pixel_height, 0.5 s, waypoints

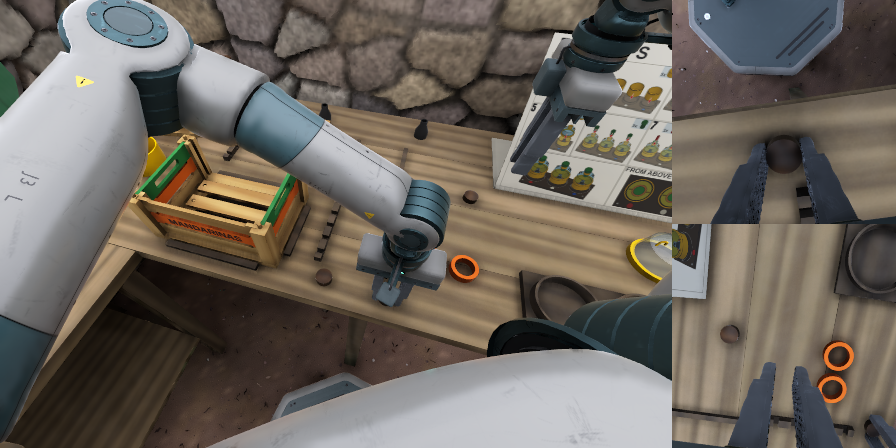R 316 342 374, 0 100 0, -28 0 -96, 18. L 100 545 215, 0 100 0, -96 0 28, 33. Base. Head -18 54. Camera 559, 0 81 58, 100 0 0

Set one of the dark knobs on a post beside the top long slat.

L387280076500500500468 B500500500
